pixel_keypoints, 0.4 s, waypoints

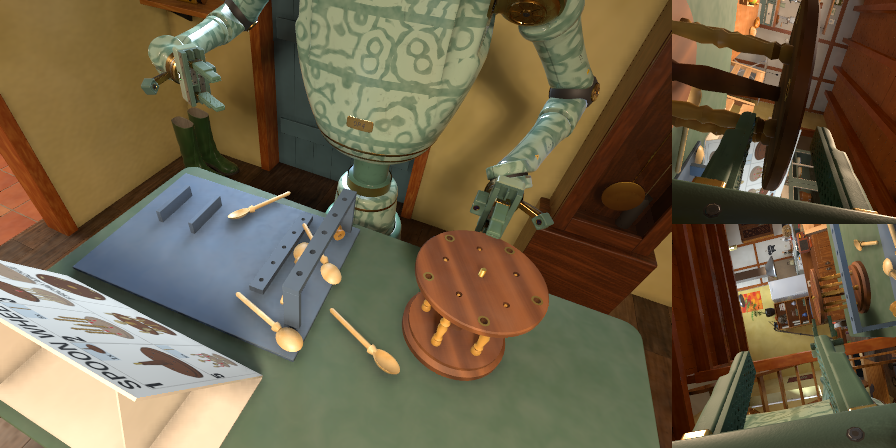R -237 -258 736, 66 55 -52, -7 73 68, 48. L 250 30 614, -46 59 -66, 7 -72 -69, 44. Camera 581, 6 -72 -69

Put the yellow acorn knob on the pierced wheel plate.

R357288495391295510390345502 L675447516663486530653525531
